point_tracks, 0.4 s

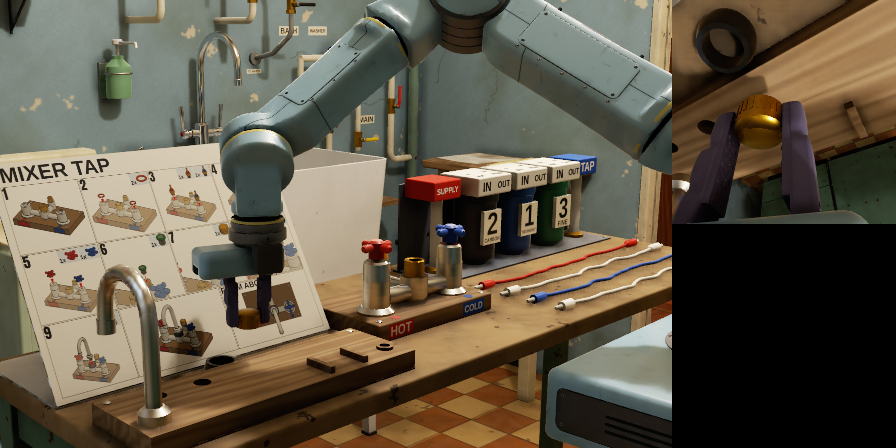R -94 108 1147, 0 98 20, 91 -8 42, 28. Base. Camera 399, 0 -98 -20
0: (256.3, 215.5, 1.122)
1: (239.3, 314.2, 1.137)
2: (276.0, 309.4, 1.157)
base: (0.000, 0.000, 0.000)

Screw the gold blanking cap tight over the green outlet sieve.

0: (293.3, 164.2, 1.183)
1: (286.9, 257.6, 1.203)
2: (301.5, 255.7, 1.213)
